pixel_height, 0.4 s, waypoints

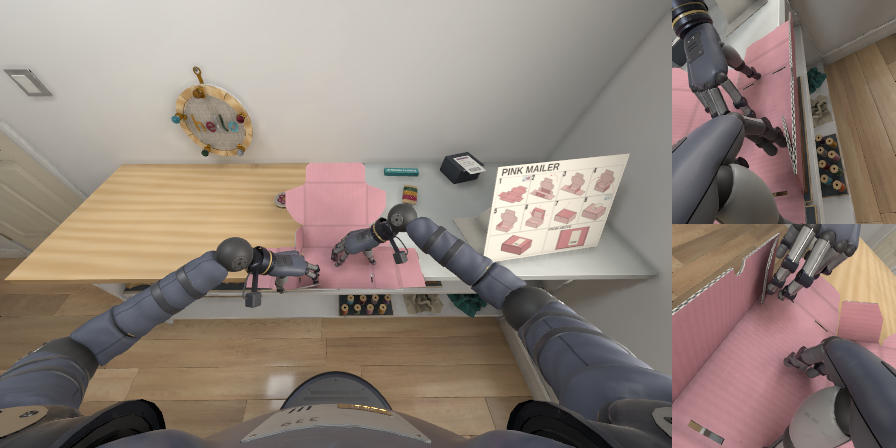R 61 618 364, -2 100 1, -100 -2 -2, 96, tips 15 -12 123, 21 104 125, 3 111 123, -13 108 121, -28 105 102. L -107 596 279, 2 100 0, -94 2 -34, 80, tips 15 1 124, 24 -95 125, 6 -94 125, -10 -40 66, -21 -39 59. Base. Head 0 50. Camera 632, 0 76 64, 100 0 0

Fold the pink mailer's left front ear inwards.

R355264000498500497500t501500500i500502499m501496502r500499500l500501500 L290274045502506495501t499500500i500500501m500500500r500500501l500500500 B500500500 E501500
